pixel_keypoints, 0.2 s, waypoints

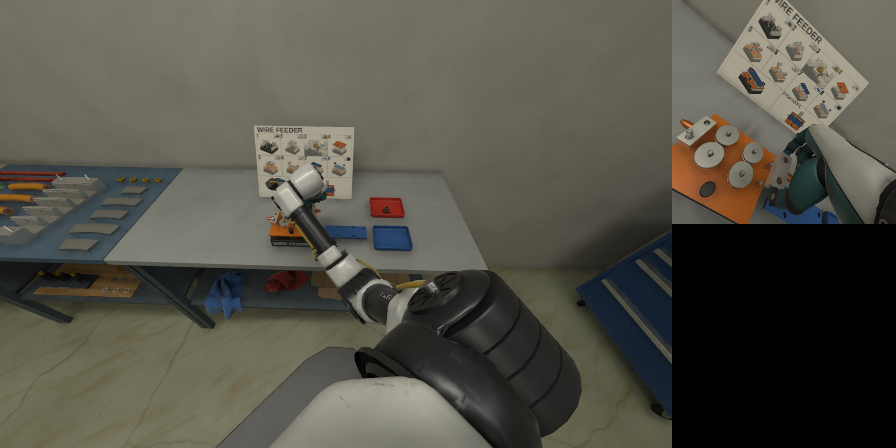R -85 -54 783, 0 68 73, 3 -73 68, 30, tips 15 15 124, 14 76 125, 6 45 62, -10 41 57, -22 41 51. Base. Head -43 47. Camera 675, 0 -68 -73

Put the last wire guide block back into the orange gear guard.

R470436506473482513474471499t501521496i503479496m500500500r499502499l501499501 B499500500 E501500
